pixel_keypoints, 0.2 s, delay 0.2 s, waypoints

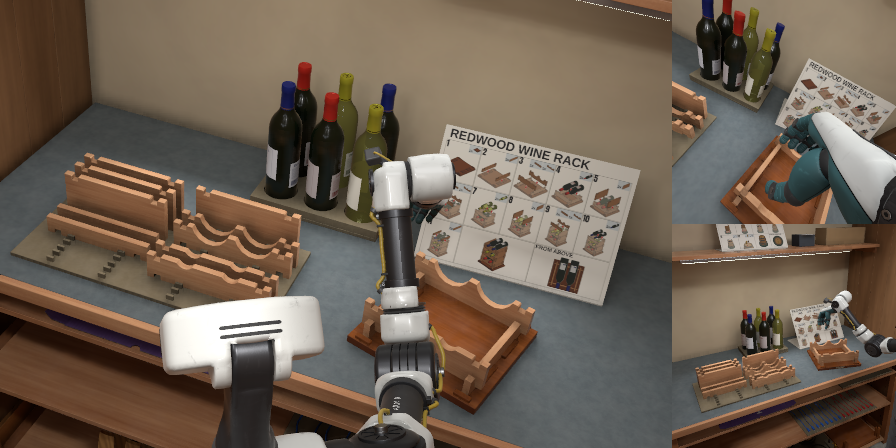R 118 -1 1635, -29 70 65, 35 -55 76, 55, tips 15 12 124, 21 82 125, 4 83 125, -12 83 122, -27 85 109. Base. Camera 1262, 10 -79 -61

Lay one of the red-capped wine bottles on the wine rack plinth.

R584411498554502497566465499t500499500i500500500m500501500r500500500l500500500 B499500499
